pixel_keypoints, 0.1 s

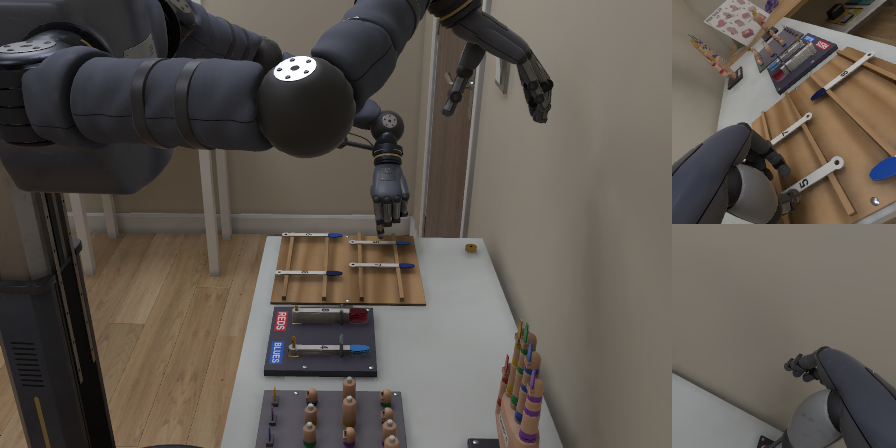R 212 -156 918, 0 89 45, 100 3 -5, 96, tips 15 -12 123, 21 106 124, 4 106 125, -13 107 122, -28 104 102. L 94 12 1435, 0 93 37, 1 -37 93, 7, tips 15 -31 124, 15 -63 125, 7 -44 75, -10 -40 66, -21 -39 60. Camera 699, 0 -89 -45

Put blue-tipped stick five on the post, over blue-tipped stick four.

R665191500612326500698329500 L545438504543514506543524502t500500500i500501500m500500500r500500500l500500500
